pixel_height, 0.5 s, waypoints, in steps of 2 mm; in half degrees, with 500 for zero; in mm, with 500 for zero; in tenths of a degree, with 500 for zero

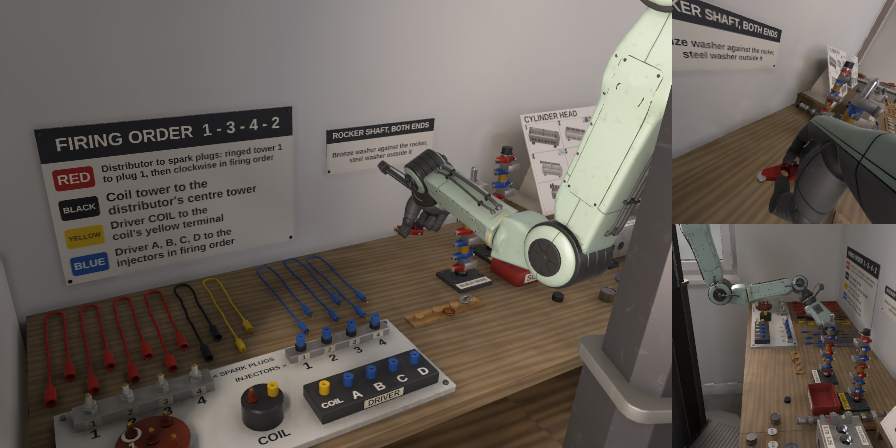R 192 561 1195, -26 94 23, 65 0 76, 8, tips 22 36 129, 24 73 131, 8 53 78, -13 50 70. Base. Camera 1501, 1 41 91, 100 -2 0

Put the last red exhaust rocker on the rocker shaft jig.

R418187527500475500492t500507498i501492496m500501498r500501497 B500500500
